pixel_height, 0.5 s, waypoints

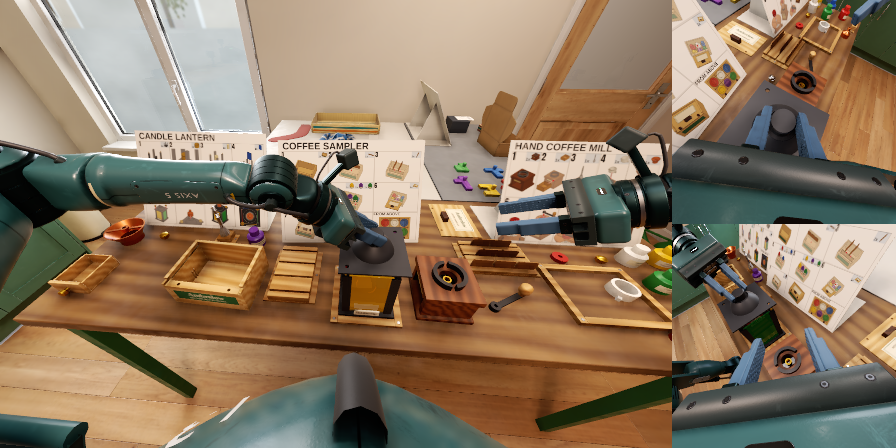R 291 241 297, -71 55 45, 53 0 85, 55. L 73 288 309, 76 62 20, 25 0 -97, 32. Base. Camera 501, 0 65 76, 100 0 0

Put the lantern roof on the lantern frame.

R506217260 L372235202500500501468 B500500500
